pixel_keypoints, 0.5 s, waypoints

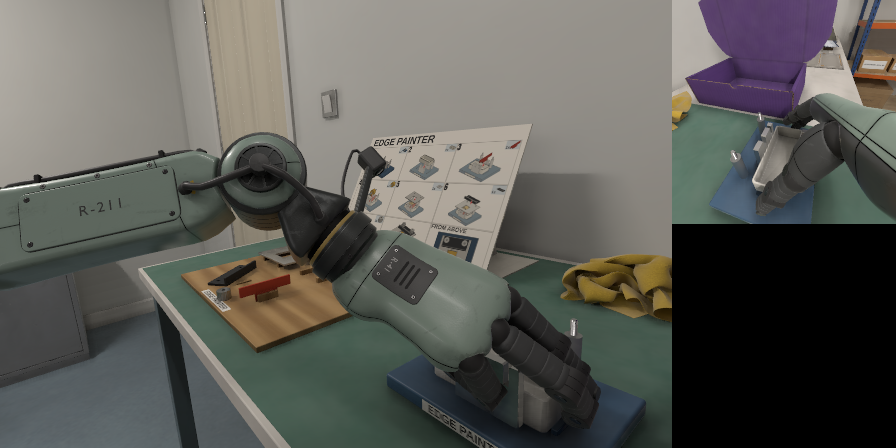R 145 125 345, 53 69 48, 58 12 -81, 115, tips 19 -13 147, 31 126 149, 8 126 150, -13 48 79. Camera 251, -7 -98 -20

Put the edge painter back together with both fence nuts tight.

R582497572581596554703660575t500499500i500500500m500500500r500500500
